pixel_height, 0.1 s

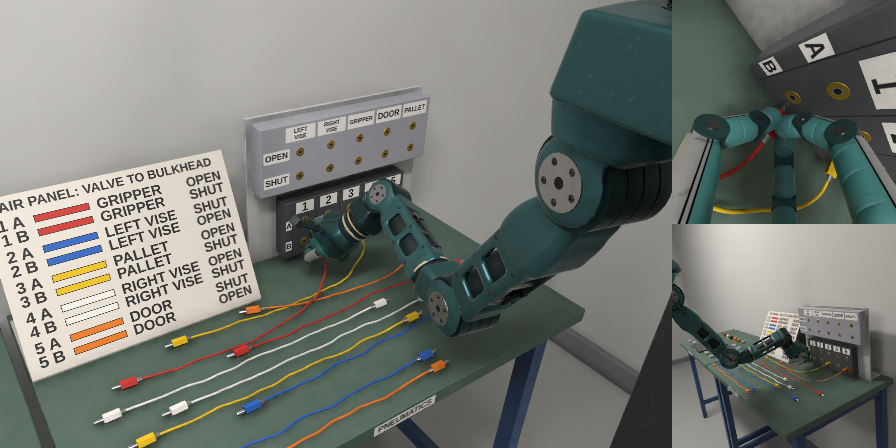R -15 679 1082, -40 61 69, 60 -40 70, 0, tips 0 -11 151, 0 0 146, -11 6 151. Base. Camera 739, 2 50 86, 100 -5 0

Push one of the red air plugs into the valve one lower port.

R313243060500500500501t500515492i489494492m519489486 B500500500
